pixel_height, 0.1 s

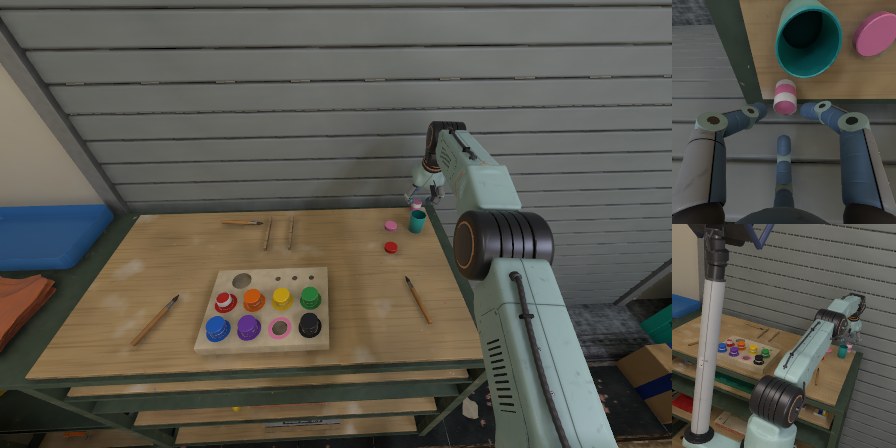R 265 535 698, 3 94 33, -88 -14 46, 45, tips 0 -30 147, 26 15 146, -26 15 147. Base. Camera 622, 0 69 73, 100 0 0

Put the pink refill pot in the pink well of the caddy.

R418195083500500500501t500500500i500500500m500500500 B500500500
